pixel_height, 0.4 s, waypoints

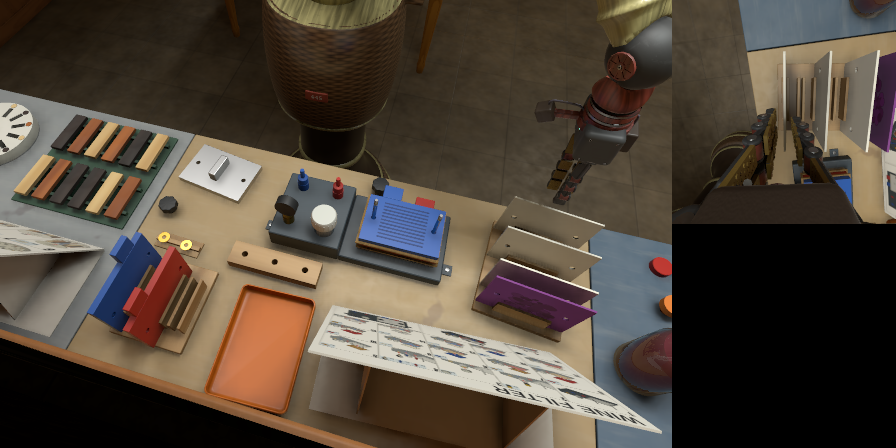R 415 592 418, 13 99 -3, -34 2 -94, 19. Base. Camera 785, 1 87 50, 100 -2 0

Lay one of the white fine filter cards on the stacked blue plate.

R569198174503504514500 B500500500
